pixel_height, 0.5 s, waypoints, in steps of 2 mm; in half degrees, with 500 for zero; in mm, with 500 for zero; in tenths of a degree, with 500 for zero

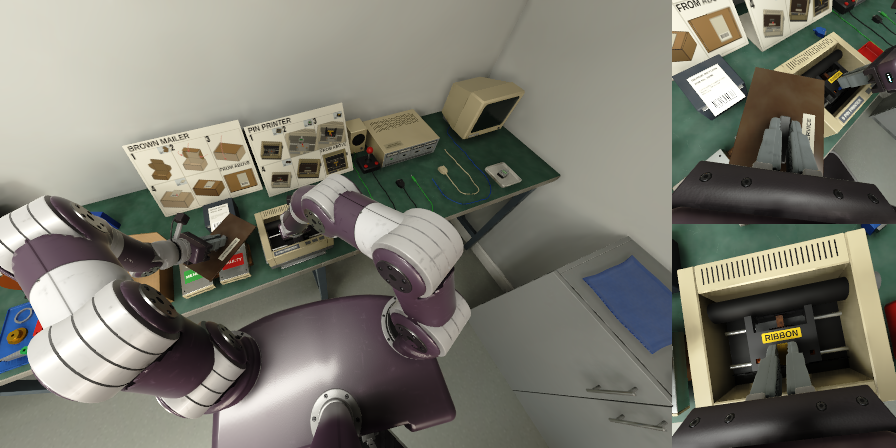R -148 772 440, -15 91 39, 93 -1 37, 13. L -367 679 353, 34 72 60, 88 -1 -48, 13. Base. Camera 1734, 0 85 52, 100 0 0

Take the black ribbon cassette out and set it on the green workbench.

R294229488500501500487 L218240528500500500487 B500500500
